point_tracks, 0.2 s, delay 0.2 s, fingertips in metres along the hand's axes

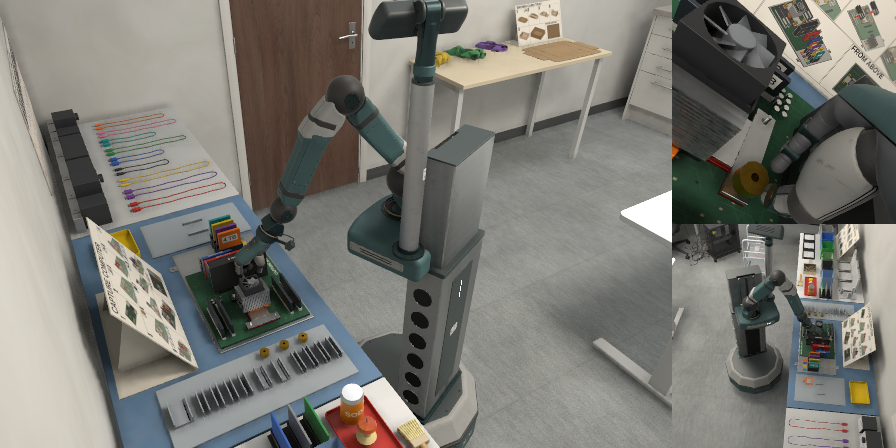R -246 162 1551, 1 82 57, -94 20 -28, 3, tips 12 35 123, 16 62 125, 6 44 74. Base. Camera 1064, -1 -82 -57
0: (246.4, 245.5, 1.483)
1: (254.4, 277.6, 1.554)
2: (246.6, 279.4, 1.548)
3 thumb: (0.012, 0.035, 0.123)
4 index: (0.016, 0.062, 0.125)
5 middle: (0.006, 0.044, 0.074)
base: (0.000, 0.000, 0.000)

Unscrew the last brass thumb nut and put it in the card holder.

0: (253.4, 246.2, 1.479)
1: (261.1, 278.3, 1.551)
2: (253.2, 280.2, 1.544)
3 thumb: (0.015, 0.034, 0.123)
5 middle: (0.006, 0.044, 0.075)
